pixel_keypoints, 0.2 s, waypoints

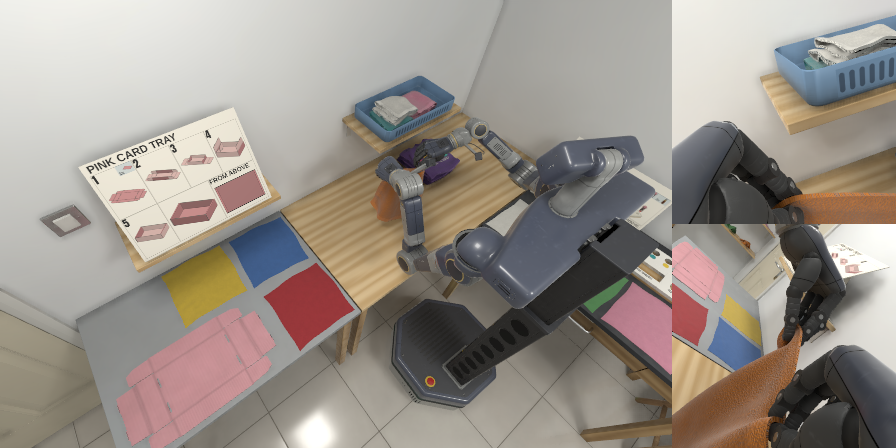R 322 -214 1289, -46 53 72, -82 6 -57, 0, tips 15 44 122, 21 58 125, 4 54 123, -12 52 122, -28 54 109. L 207 -186 1225, 21 11 97, 57 80 -21, 0, tips 15 -37 125, 21 -51 126, 4 -50 126, -13 -47 122, -27 -49 110. Base. Camera 1225, 2 -58 -81

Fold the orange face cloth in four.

R604382501585415501581415501t501509495i499490496m500500500r500500500l500500500 L554408500557425500554419500t502479492i498512495m500505497r500500500l500500500 B500500500
